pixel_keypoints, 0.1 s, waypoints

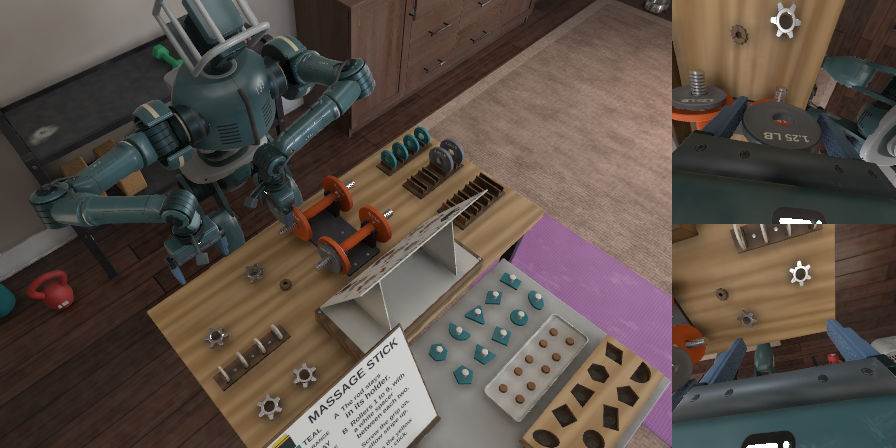R -313 94 1160, 1 60 80, -74 54 -40, 110. L -161 -34 1325, -3 56 83, -67 -63 40, 95. Base. Camera 1216, -3 -61 -79

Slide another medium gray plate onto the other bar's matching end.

R354513501390534500343582501 L432472546424492540447527544 B500499500
